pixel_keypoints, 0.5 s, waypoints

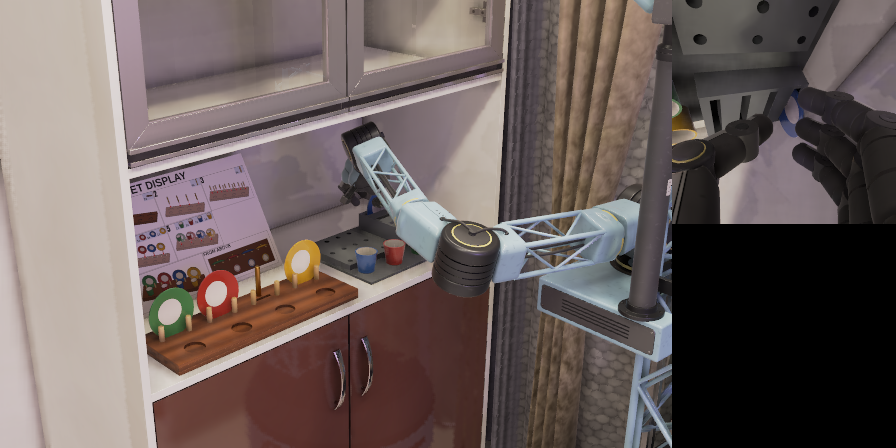R 86 -71 2362, 9 41 91, -79 -53 31, 20, tips 0 -23 176, 30 21 178, 0 21 178, -30 20 178. Camera 970, -1 -93 -37

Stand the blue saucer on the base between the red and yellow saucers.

R531419548542455545528443546t500499500i500500500m500501500r500500500
